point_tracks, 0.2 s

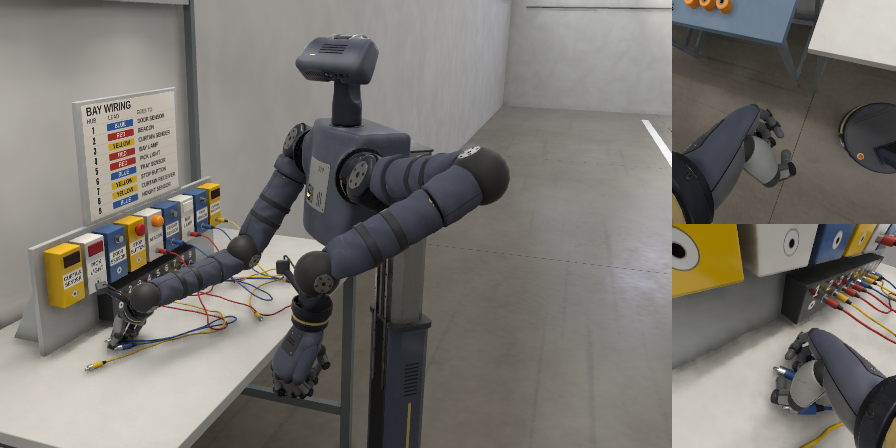R -580 308 1730, -48 86 17, -18 -29 94, 16, tips 17 25 107, 17 69 108, 6 44 75, -10 40 66, -22 39 60. L -44 273 1146, 37 70 61, 75 -61 26, 10, tips 17 -29 107, 17 -65 108, 7 -43 74, -10 -40 66, -21 -39 59. Base. Camera 803, 2 -96 -29
0: (129.7, 303.4, 1.709)
1: (109.0, 345.8, 1.713)
2: (110.9, 339.3, 1.747)
3: (0.017, 0.025, 0.107)
4: (0.017, 0.069, 0.108)
5: (0.006, 0.044, 0.075)
6: (-0.010, 0.040, 0.066)
7: (-0.022, 0.039, 0.060)
10: (279.9, 341.4, 1.072)
11: (316.0, 377.2, 1.150)
12: (302.5, 389.2, 1.142)
13: (0.017, -0.029, 0.107)
14: (0.017, -0.065, 0.108)
15: (0.007, -0.043, 0.074)
16: (-0.010, -0.040, 0.066)
17: (-0.021, -0.039, 0.059)
base: (0.000, 0.000, 0.000)

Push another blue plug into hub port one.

0: (129.9, 302.8, 1.709)
1: (109.2, 345.1, 1.713)
2: (111.0, 339.0, 1.746)
3: (0.017, 0.027, 0.106)
4: (0.017, 0.067, 0.107)
5: (0.006, 0.044, 0.074)
7: (-0.021, 0.039, 0.060)
10: (279.9, 341.3, 1.073)
11: (316.0, 377.1, 1.150)
12: (302.5, 389.1, 1.142)
13: (0.017, -0.028, 0.106)
15: (0.007, -0.044, 0.073)
17: (-0.021, -0.040, 0.059)
